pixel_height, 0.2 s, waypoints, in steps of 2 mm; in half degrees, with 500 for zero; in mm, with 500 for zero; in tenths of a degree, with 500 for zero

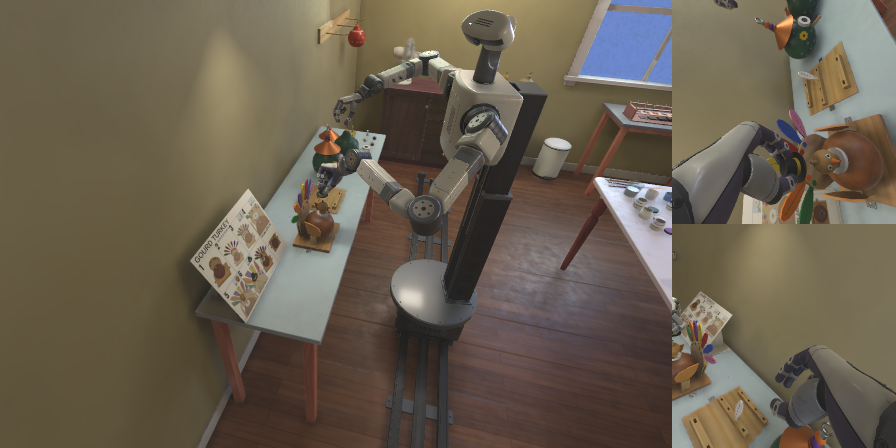R 52 661 1583, -25 88 -39, -92 -34 -18, 22, tips 15 28 124, 24 65 125, 6 66 125, -10 40 66, -21 39 59. L -21 768 1169, -50 85 -17, 32 0 -95, 19, tips 15 -29 124, 24 -64 125, 6 -63 125, -10 -43 56, -22 -42 51. Base. Camera 1708, 2 63 78, 100 -4 0

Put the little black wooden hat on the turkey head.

R341120523501500501501i500500500m500500500r500500500l500500500 L323191462500501500486t501490497i499505499m500505498r500500500l501501501 B500500500
